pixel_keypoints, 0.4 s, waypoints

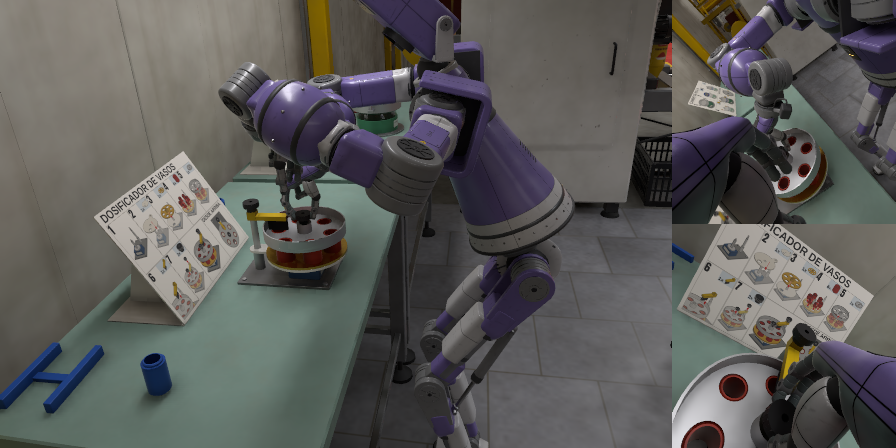R -80 -24 1334, 7 90 43, -93 -9 34, 30, tips 11 23 124, 25 66 125, 7 69 125, -10 43 55. L -90 -81 1064, 7 90 43, -23 43 -87, 45, tips 15 -17 124, 23 -77 125, 6 -77 125, -10 -40 66. Base. Camera 713, -8 -90 -43

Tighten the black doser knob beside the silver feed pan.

R461412501474484502458481500t500499500i500501500m500501500r500500500 L445343500448443503457426498t500500500i500500500r500500500
